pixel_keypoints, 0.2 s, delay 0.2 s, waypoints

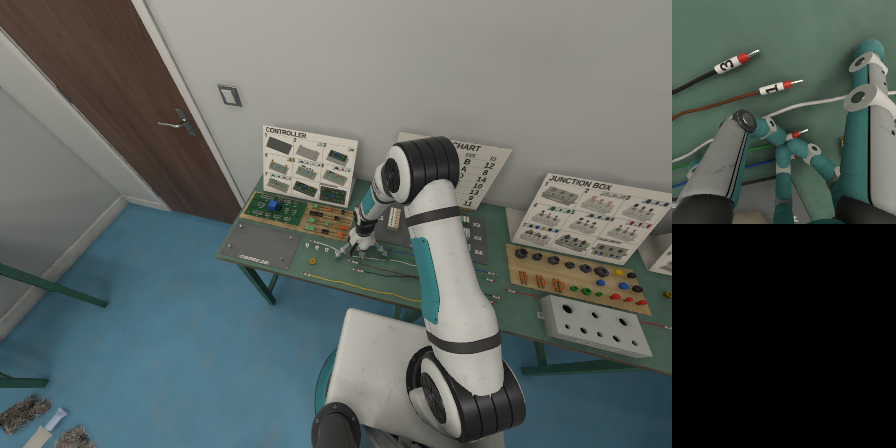R 101 108 1017, 0 55 83, -4 -83 55, 5, tips 0 -10 133, 105 -34 136, 6 9 134, -7 8 132, -107 -35 134. Base. Camera 1760, 0 -55 -83

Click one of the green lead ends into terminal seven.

R527510480524535485524531479t500504497i496501503m497496496r503498498l511503507 B500501500
